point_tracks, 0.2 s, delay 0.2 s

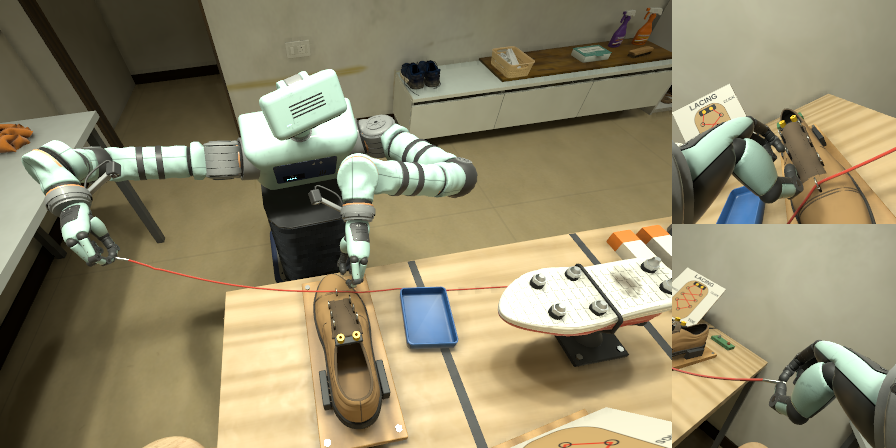R -376 65 595, 48 78 40, 18 36 -91, 0, tips 15 31 90, 16 44 91, 6 37 56. L 18 107 666, -23 87 44, -30 -50 81, 11, tips 14 -23 90, 14 -56 91, 6 -36 63. Base. Camera 705, -6 -67 -74
0: (56.5, 205.1, 0.547)
1: (115.6, 258.8, 0.604)
2: (110.9, 264.3, 0.586)
3: (0.015, 0.031, 0.090)
4: (0.016, 0.044, 0.091)
5: (0.006, 0.037, 0.056)
10: (361.4, 224.8, 0.613)
11: (342.0, 274.3, 0.679)
12: (347.2, 284.5, 0.654)
13: (0.014, -0.023, 0.090)
14: (0.014, -0.056, 0.091)
15: (0.006, -0.036, 0.063)
base: (0.000, 0.000, 0.000)

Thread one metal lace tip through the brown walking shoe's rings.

0: (20.2, 197.8, 0.534)
1: (83.0, 254.0, 0.592)
2: (76.9, 259.6, 0.573)
3: (0.015, 0.033, 0.089)
4: (0.016, 0.042, 0.090)
10: (361.1, 225.2, 0.609)
11: (342.1, 274.3, 0.677)
12: (347.2, 284.7, 0.652)
13: (0.015, -0.022, 0.090)
